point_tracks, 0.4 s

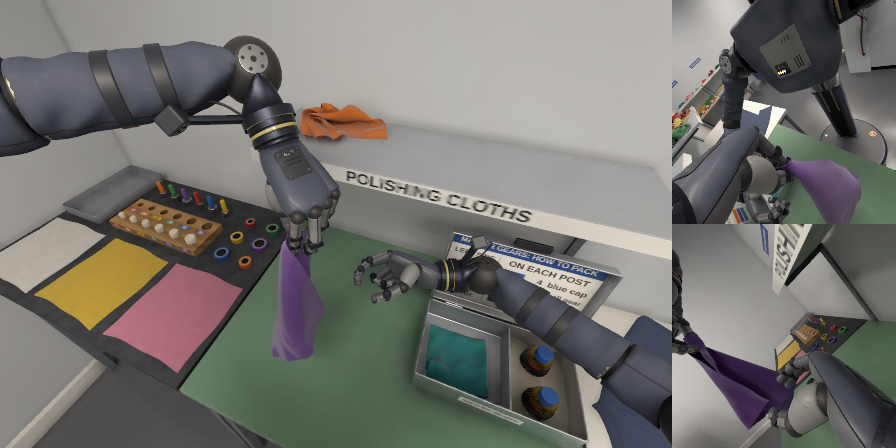R 61 118 551, -83 46 -33, -56 -57 61, 35, tips 15 22 124, 24 72 125, 6 72 125, -10 40 66, -21 39 60. L -52 28 409, 0 73 68, -58 -55 60, 0, tips 14 -41 125, 23 -48 125, 6 -52 126, -10 -43 56, -22 -42 51. Head 0 43. Camera 721, 0 -73 -68
0: (414.8, 254.3, 0.590)
1: (377.0, 296.5, 0.534)
2: (358.7, 276.1, 0.567)
3: (0.015, 0.022, 0.124)
4: (0.024, 0.072, 0.125)
5: (0.006, 0.072, 0.125)
6: (-0.010, 0.040, 0.066)
7: (-0.021, 0.039, 0.060)
10: (288.4, 169.5, 0.328)
11: (293.9, 239.2, 0.415)
12: (301.2, 247.7, 0.403)
13: (0.014, -0.041, 0.125)
14: (0.023, -0.048, 0.125)
15: (0.006, -0.052, 0.126)
16: (-0.010, -0.043, 0.056)
17: (-0.022, -0.042, 0.051)
head: (0.000, 0.750)

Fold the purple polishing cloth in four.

0: (408.6, 252.8, 0.593)
1: (371.8, 295.3, 0.534)
2: (353.2, 275.2, 0.567)
4: (0.024, 0.071, 0.125)
6: (-0.010, 0.041, 0.066)
7: (-0.021, 0.038, 0.059)
10: (286.1, 171.5, 0.324)
11: (292.2, 241.1, 0.412)
12: (298.4, 250.3, 0.399)
13: (0.018, -0.073, 0.110)
14: (0.019, -0.034, 0.119)
15: (0.005, -0.036, 0.117)
16: (-0.011, -0.042, 0.056)
